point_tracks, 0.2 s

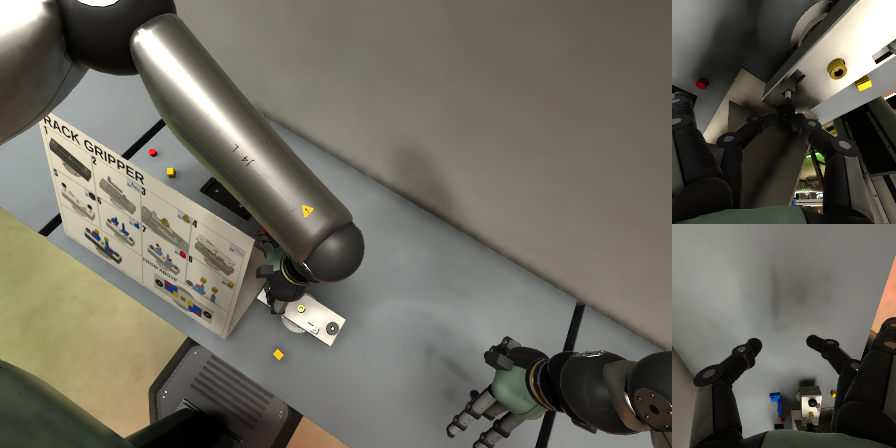R 252 257 552, -11 37 92, -52 77 -37, 52, tips 0 -35 145, 23 103 129, 0 34 147, -23 103 129. L -124 119 627, -44 35 83, 8 93 -35, 14, tips 0 18 145, 23 -99 132, 0 -14 146, -23 -100 131. Base. Camera 1582, 11 -36 -93
0: (531.1, 380.7, 0.442)
1: (491.0, 355.5, 0.566)
2: (476.2, 395.7, 0.539)
3: (0.000, -0.035, 0.145)
4: (0.023, 0.103, 0.129)
5: (0.000, 0.034, 0.147)
6: (-0.023, 0.103, 0.129)
10: (291.0, 270.6, 0.528)
11: (270.7, 293.9, 0.621)
12: (270.4, 276.0, 0.633)
13: (0.000, 0.018, 0.145)
14: (0.023, -0.099, 0.132)
15: (0.000, -0.014, 0.146)
16: (-0.023, -0.100, 0.131)
base: (0.000, 0.000, 0.000)

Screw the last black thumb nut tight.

0: (531.1, 380.6, 0.442)
1: (491.0, 355.5, 0.566)
2: (476.2, 395.6, 0.539)
3: (0.000, -0.036, 0.145)
10: (290.2, 281.7, 0.522)
11: (269.2, 291.1, 0.623)
12: (273.3, 281.0, 0.631)
13: (0.000, 0.012, 0.143)
14: (0.023, -0.093, 0.136)
15: (0.000, -0.007, 0.144)
16: (-0.023, -0.095, 0.135)
